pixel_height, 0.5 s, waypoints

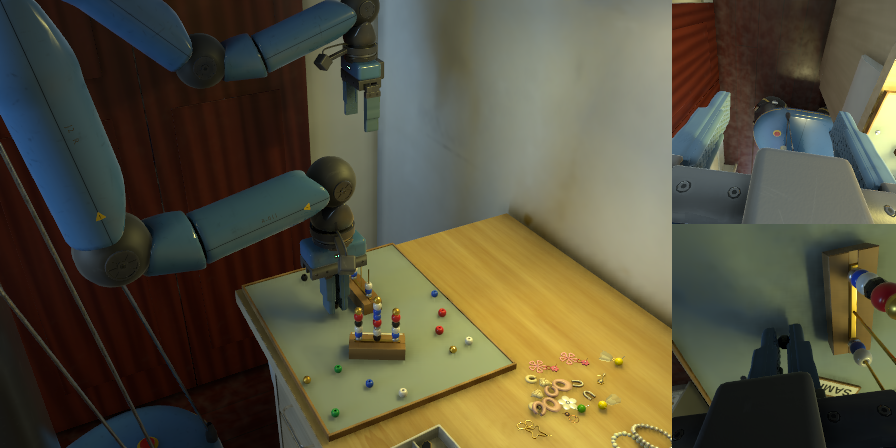R -20 658 850, 0 100 0, 91 0 41, 12. L 37 498 1265, 0 100 0, 37 0 -93, 94. Base. Camera 695, -1 51 86, 100 3 0

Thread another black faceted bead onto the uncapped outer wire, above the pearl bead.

R358257114500500500497 L360116196 B500500500
